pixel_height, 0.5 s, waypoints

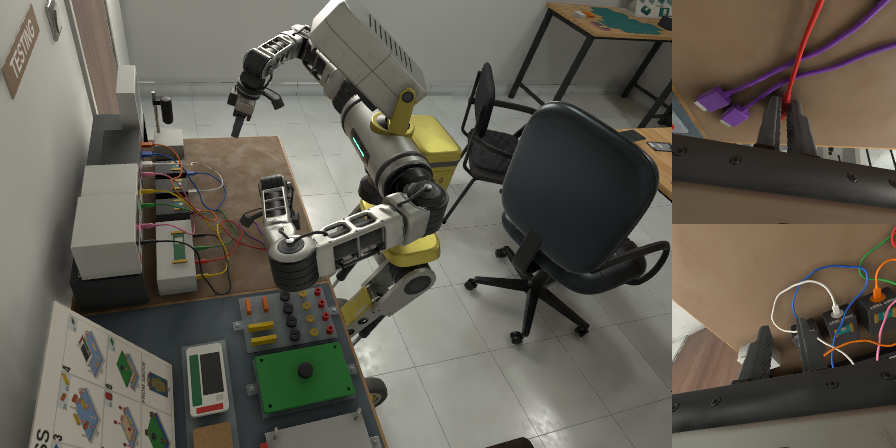R -173 722 1097, -25 97 -1, 4 0 -100, 27. L 9 886 818, 24 97 2, -6 0 100, 9. Base. Camera 902, 11 69 72, 99 -15 0

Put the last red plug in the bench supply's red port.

L287240046500514499491 B500500500
